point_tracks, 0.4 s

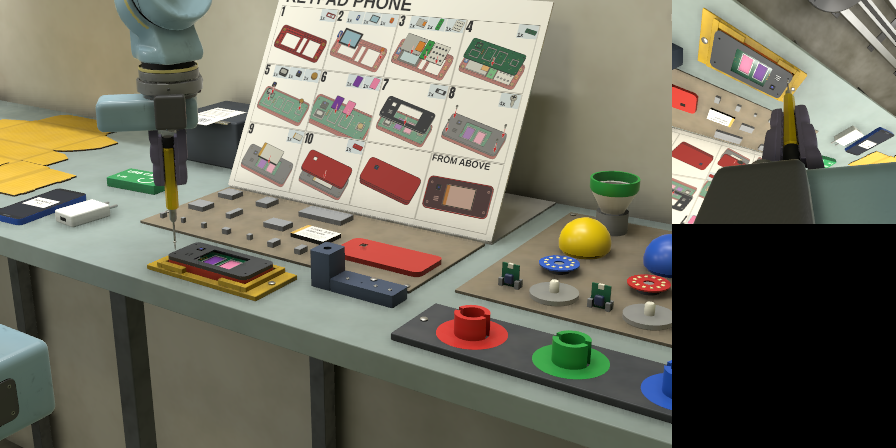R -177 -56 1087, 1 94 33, -99 5 -12, 12. Base. Camera 421, -2 -94 -34
0: (167.3, 63.3, 1.047)
1: (189.2, 171.2, 1.089)
2: (160.1, 172.6, 1.085)
base: (0.000, 0.000, 0.000)

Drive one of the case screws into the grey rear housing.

0: (165.6, 62.3, 1.053)
1: (178.8, 168.5, 1.100)
2: (166.5, 172.8, 1.084)
